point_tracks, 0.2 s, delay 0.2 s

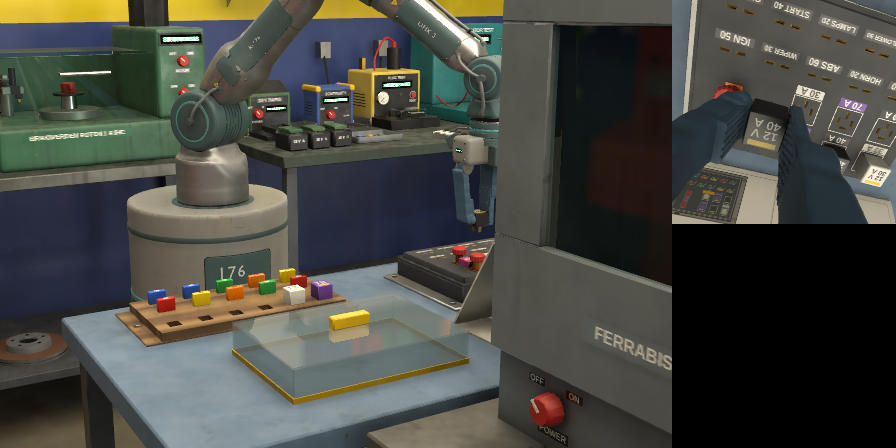R 264 -12 1643, -1 97 24, 88 -10 47, 27. Base. Camera 499, 0 -97 -24
0: (485.5, 149.9, 1.614)
1: (471.8, 217.5, 1.632)
2: (492.6, 214.9, 1.654)
base: (0.000, 0.000, 0.000)

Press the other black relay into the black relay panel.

0: (539.7, 152.4, 1.666)
1: (532.0, 217.2, 1.690)
2: (540.3, 216.0, 1.700)
